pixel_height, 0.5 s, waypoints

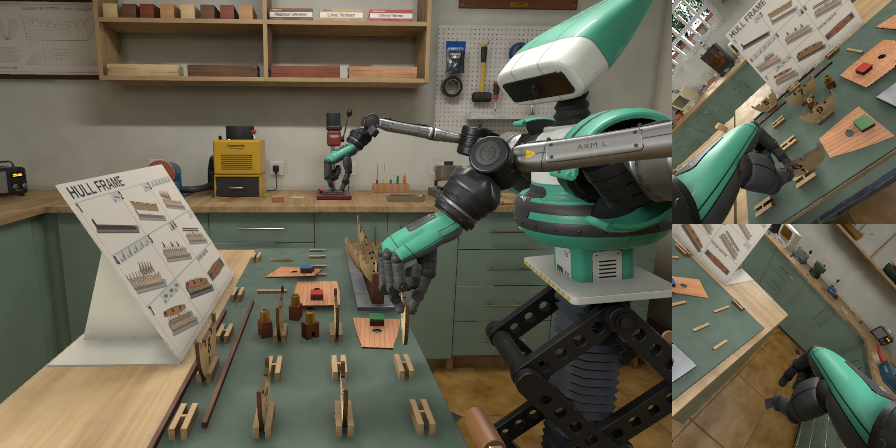R 6 162 1412, 0 100 0, -98 0 -21, 5, tips 15 33 124, 16 61 125, 6 43 74, -10 40 66, -22 39 60. L 96 231 600, -1 100 0, 100 1 -2, 0, tips 15 -39 124, 16 -53 125, 6 -44 69, -10 -40 62, -21 -40 56. Base. Camera 335, 0 19 98, 100 -1 0

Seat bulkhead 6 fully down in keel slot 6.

R337186173500500500501t500499500i500500499m500500500r500500499l500500500 L389256141501542501500t501487496i502512495m500500496r500499496l500499496 B500500500
